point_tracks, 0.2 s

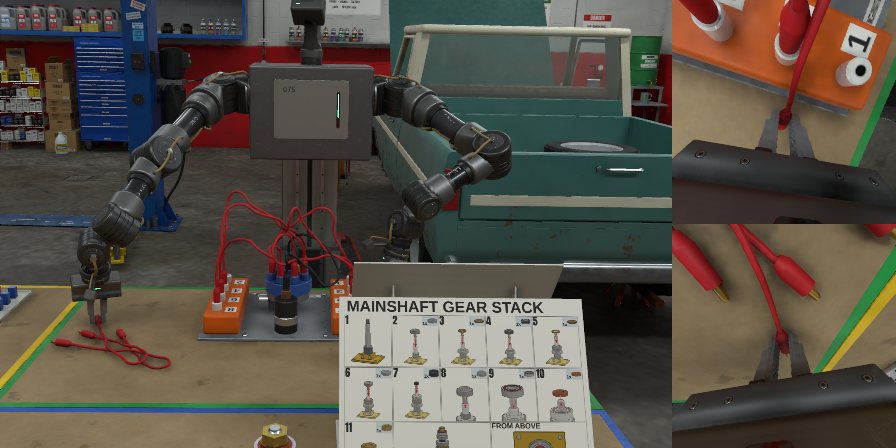R -584 228 1698, -14 84 53, -92 8 -38, 15. L 112 193 1822, -33 92 21, -12 -27 96, 15. Base. Camera 697, 2 -96 -26
0: (94.7, 276.9, 1.635)
1: (104.2, 315.0, 1.704)
2: (89.1, 316.9, 1.691)
10: (393.1, 254.8, 1.796)
11: (376.2, 293.9, 1.839)
12: (378.6, 298.8, 1.805)
base: (0.000, 0.000, 0.000)

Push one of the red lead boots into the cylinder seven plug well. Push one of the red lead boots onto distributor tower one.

0: (94.1, 270.1, 1.630)
1: (100.4, 309.0, 1.697)
2: (91.8, 310.0, 1.689)
10: (393.3, 248.6, 1.792)
11: (376.9, 288.9, 1.827)
12: (378.3, 291.7, 1.808)
